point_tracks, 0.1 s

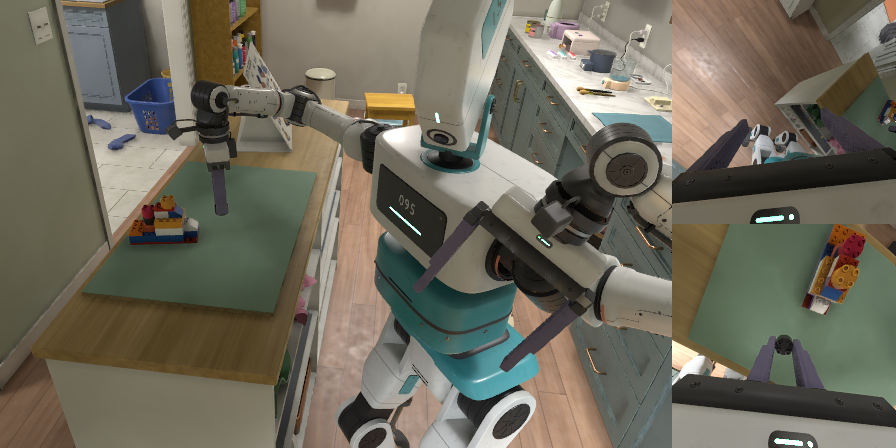R -268 -44 1241, -3 85 53, -29 -51 81, 29. L 162 119 663, -47 71 53, -72 -65 24, 128. Base. Camera 770, 4 -84 -53
0: (215.2, 156.8, 1.178)
1: (221.1, 209.2, 1.221)
2: (218.7, 199.0, 1.261)
10: (528.8, 253.4, 0.600)
11: (420.5, 278.5, 0.681)
12: (512.8, 361.4, 0.645)
base: (0.000, 0.000, 0.000)

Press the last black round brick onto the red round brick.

0: (194.6, 146.4, 1.172)
1: (200.5, 198.2, 1.220)
2: (199.9, 190.1, 1.252)
10: (528.8, 253.5, 0.600)
11: (420.4, 278.6, 0.681)
12: (512.8, 361.5, 0.645)
